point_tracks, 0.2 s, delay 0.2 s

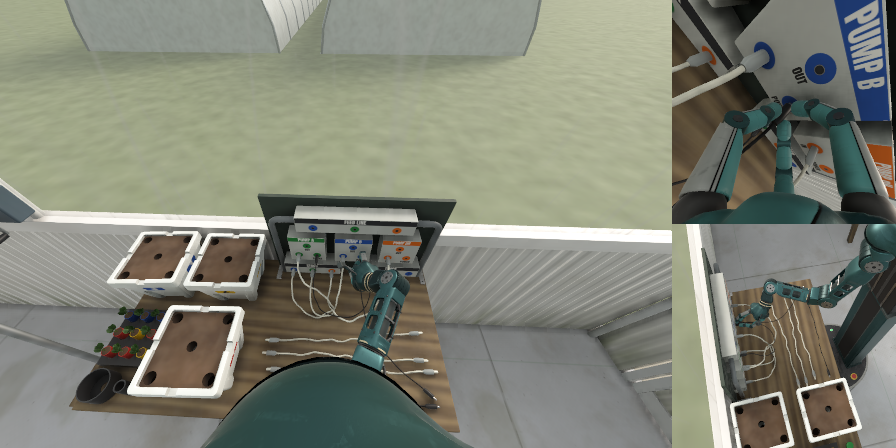R 94 142 872, -2 -25 97, 86 -50 -12, 15, tips 0 -12 154, 16 9 152, -14 8 152. Base. Camera 1694, 0 -67 -74
0: (364.8, 276.6, 0.756)
1: (356.1, 263.6, 0.874)
2: (364.4, 259.0, 0.870)
3: (0.000, -0.012, 0.154)
4: (0.016, 0.009, 0.152)
5: (-0.014, 0.008, 0.152)
base: (0.000, 0.000, 0.000)

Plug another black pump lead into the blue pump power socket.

0: (362.7, 286.9, 0.775)
1: (354.9, 265.1, 0.884)
2: (365.8, 260.6, 0.872)
3: (0.000, -0.020, 0.153)
4: (0.022, 0.013, 0.152)
5: (-0.019, 0.012, 0.152)
